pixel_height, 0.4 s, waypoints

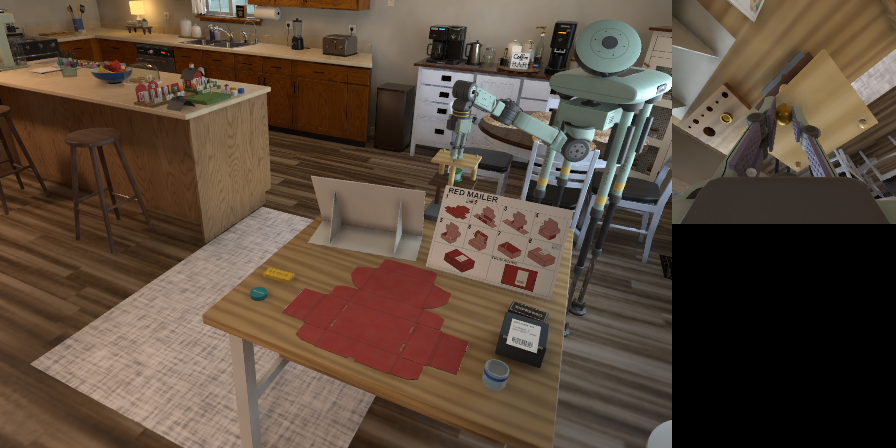R 485 619 1747, 0 100 0, -32 0 95, 20. Base. Camera 927, 1 48 88, 100 -2 0

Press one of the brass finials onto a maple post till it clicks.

R454154299500500500490 B500500500
